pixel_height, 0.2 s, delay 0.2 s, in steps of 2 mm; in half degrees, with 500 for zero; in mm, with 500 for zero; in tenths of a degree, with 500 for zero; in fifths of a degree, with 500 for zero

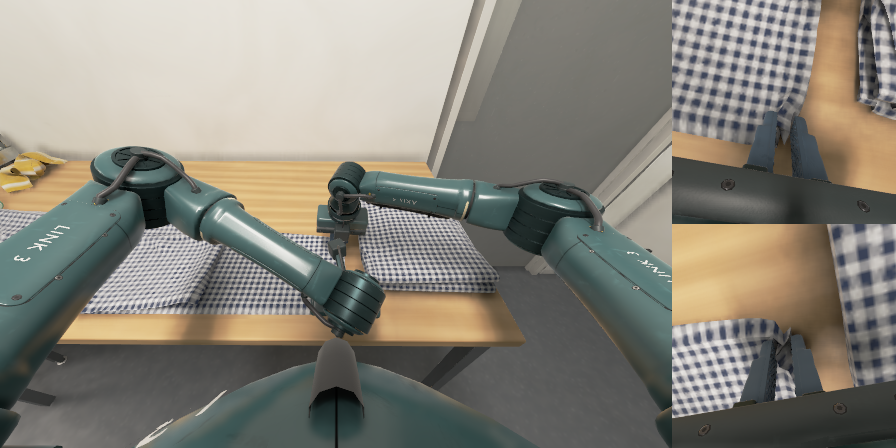R 6 447 405, -8 98 16, 100 8 -1, 16. L 8 445 243, -7 87 48, 100 8 -1, 15. Base. Head 0 43. Camera 1281, 0 68 73, 100 0 0

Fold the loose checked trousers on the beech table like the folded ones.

R334243416499500501484 L335301417500499501490 B500500500
